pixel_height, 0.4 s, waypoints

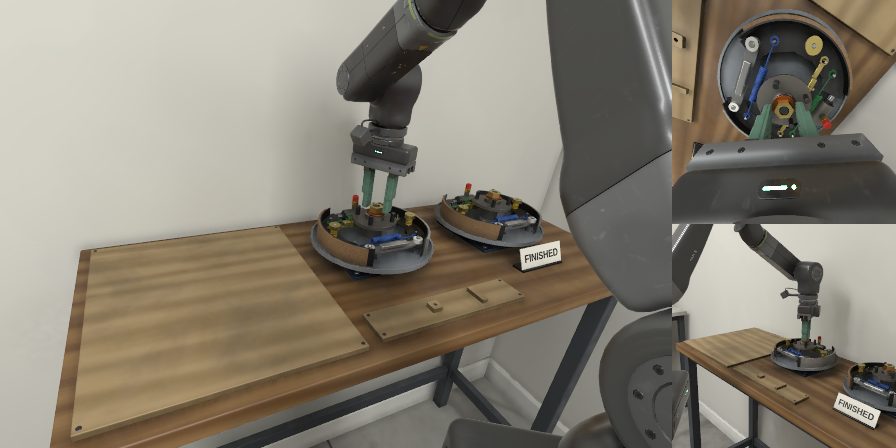R 105 283 697, 0 100 0, -84 0 54, 33. Base. Camera 386, 4 43 90, 100 -9 0

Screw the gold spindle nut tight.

R376202102500442500467 B500500500
